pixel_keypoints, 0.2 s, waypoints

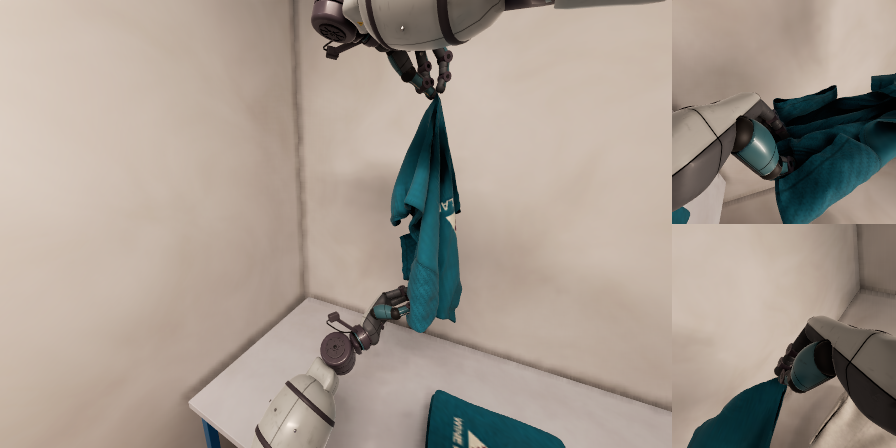R 212 -301 498, 60 68 42, 71 -70 12, 0, tips 18 51 152, 30 58 154, 5 66 154. L 218 199 598, 84 -40 -38, -31 23 -92, 32, tips 22 -32 153, 30 -84 154, 6 -84 154. Base. Head 17 14. Camera 785, 0 -97 -25

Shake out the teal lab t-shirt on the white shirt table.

R568213499t508532485i497479489m502491495 L539626500580617506580603494t500497500i500503500m500503500
